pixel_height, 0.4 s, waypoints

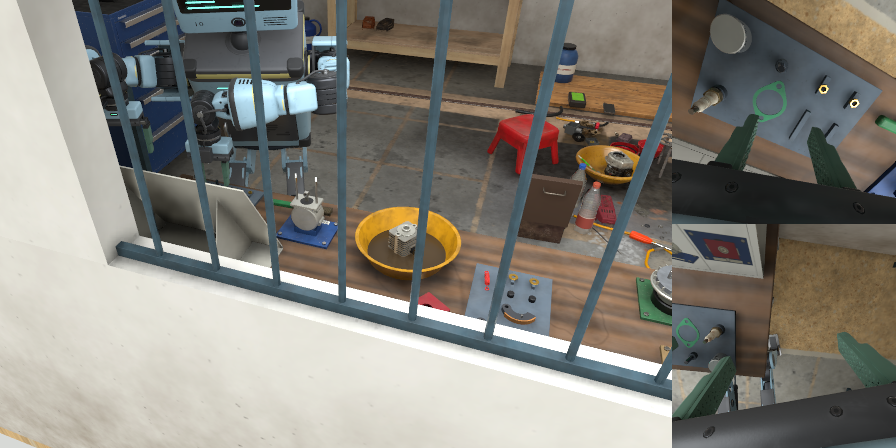R -552 680 1251, -1 100 1, -100 -1 0, 110. L -333 772 1234, 0 100 -3, 99 0 -11, 54. Base. Camera 846, -1 60 80, 100 1 0

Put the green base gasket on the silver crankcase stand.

R126147166499500499500 L211181069502510500500 B500500500
